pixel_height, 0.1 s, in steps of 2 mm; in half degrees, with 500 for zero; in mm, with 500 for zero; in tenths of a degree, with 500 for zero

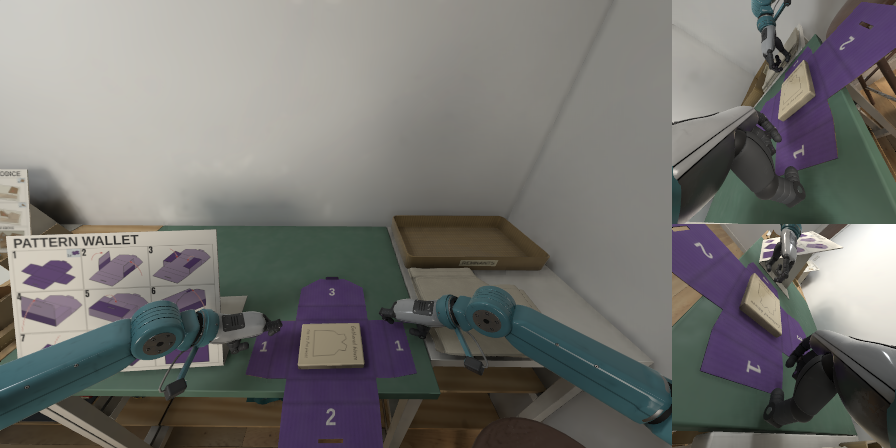R 159 515 331, -7 96 26, -90 -18 39, 23, tips 16 20 107, 17 73 107, 6 43 73. L -179 515 298, 7 96 26, -90 17 -41, 28, tips 16 -17 107, 16 -77 108, 6 -44 74. Base. Camera 1383, 0 54 84, 100 0 0

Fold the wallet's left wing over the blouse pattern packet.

R399326434500500500504t500497499i500503501m500500501 L259339434500500500499t500500500i499501500m500500500 B500500500
